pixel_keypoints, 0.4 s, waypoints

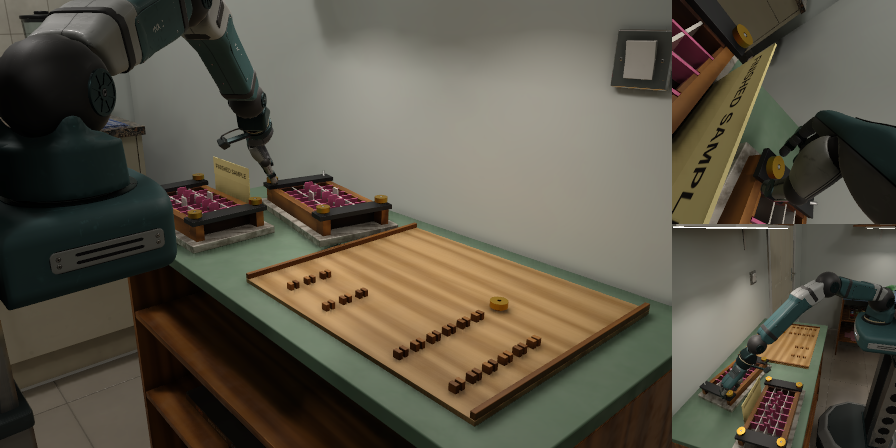R -155 -114 1406, 36 84 41, -28 -32 91, 24, tips 16 19 125, 15 74 125, 6 43 74. Base. Camera 1254, -1 -94 -33

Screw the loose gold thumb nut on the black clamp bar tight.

R408367494438433498431425501t500500500i500501500m500500500 B500500500
